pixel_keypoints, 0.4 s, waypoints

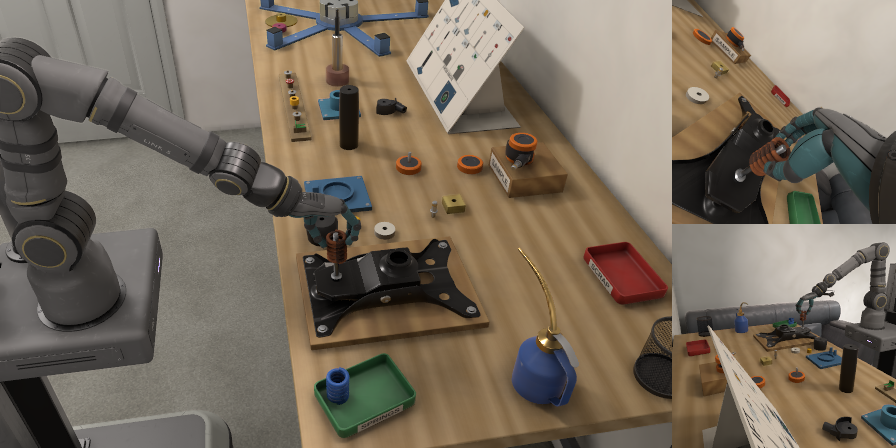R 0 25 1031, 25 74 63, 97 -23 -12, 29, tips 13 17 104, 20 59 105, 5 59 105. Base. Camera 817, -1 -77 -64

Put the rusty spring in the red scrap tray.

R479382454489477457509470459t501513497i499494499m501493498 B500500500
